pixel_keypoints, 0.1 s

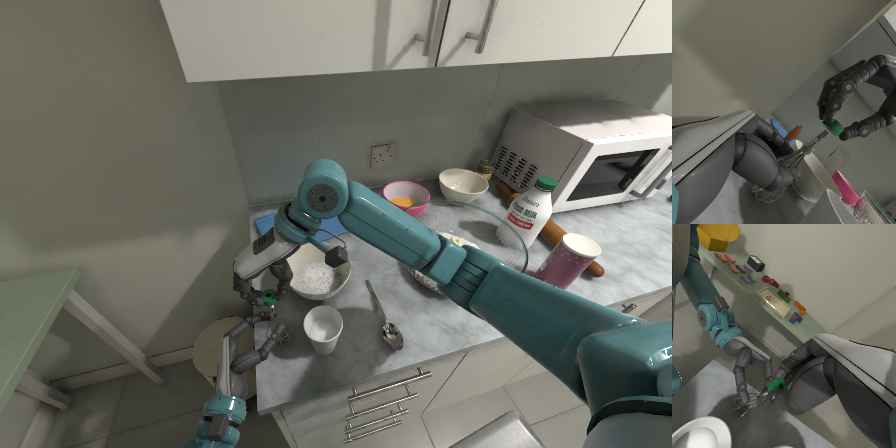R -117 126 460, -1 78 63, -98 13 -17, 18, tips 16 29 124, 21 62 125, 4 63 126. L -123 192 518, 71 -48 51, 71 48 -52, 17, tips 15 -29 124, 21 -59 125, 4 -63 125. Base. Head -22 41. Camera 558, 0 -76 -66

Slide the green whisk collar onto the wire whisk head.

R420533506439606502425610508t500509498i500496499m500495498 L379716501440651509433640493t501476492i499515494m500512494 B500500500 E501500
